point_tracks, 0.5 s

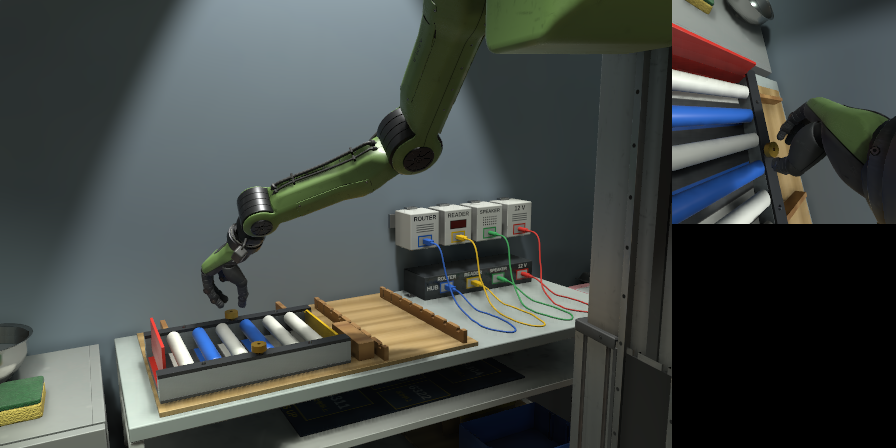R -204 149 1100, 16 86 48, -92 -5 39, 29, tips 15 24 124, 24 68 126, 7 69 125, -11 40 66. Base. Camera 437, -3 -98 -18
0: (213.8, 247.8, 1.042)
1: (241.0, 300.6, 1.090)
2: (219.7, 298.1, 1.109)
3: (0.015, 0.024, 0.124)
4: (0.024, 0.068, 0.126)
5: (0.007, 0.069, 0.125)
6: (-0.011, 0.040, 0.066)
base: (0.000, 0.000, 0.000)

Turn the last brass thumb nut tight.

0: (215.5, 256.6, 1.048)
1: (241.8, 309.7, 1.094)
2: (220.4, 307.0, 1.113)
3: (0.015, 0.024, 0.125)
4: (0.024, 0.069, 0.125)
5: (0.006, 0.069, 0.125)
6: (-0.010, 0.040, 0.066)
